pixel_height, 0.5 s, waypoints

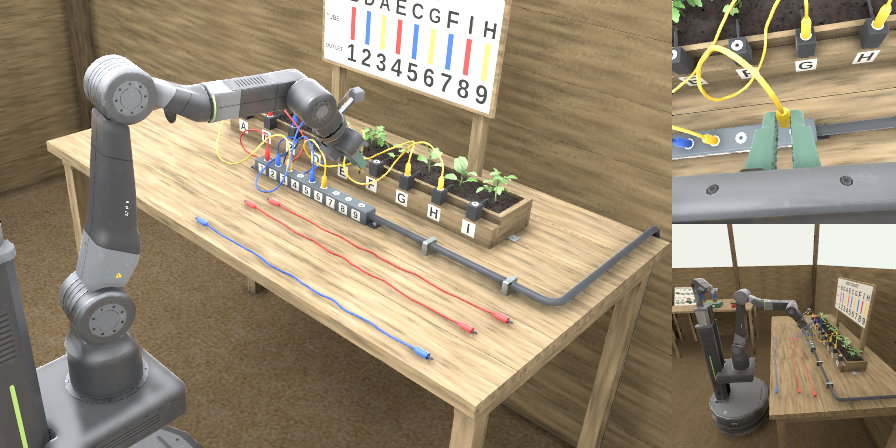R 73 719 1525, 45 76 47, 69 3 -72, 11. Base. Camera 866, 2 50 87, 100 -4 0

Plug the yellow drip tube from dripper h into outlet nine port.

R359187085503496491489 B500500500
